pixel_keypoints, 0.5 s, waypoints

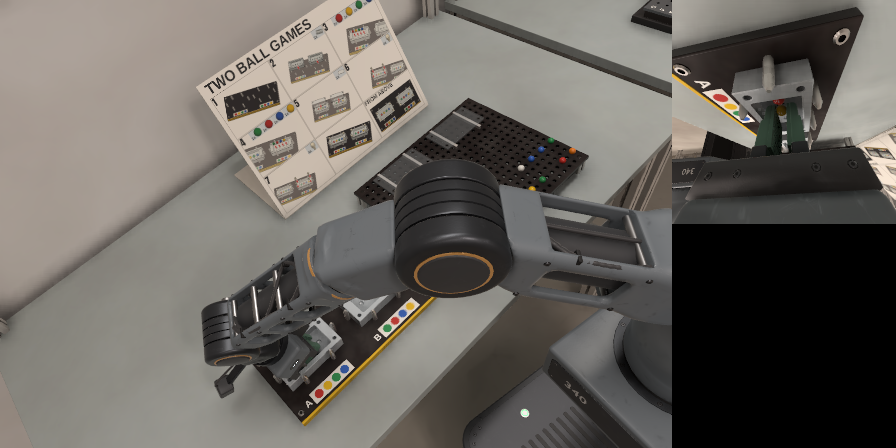R -50 198 815, 45 31 84, -66 -52 55, 10. Base. Camera 751, -19 -59 -78

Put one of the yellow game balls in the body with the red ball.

R425669500477698495459670505 B500500500
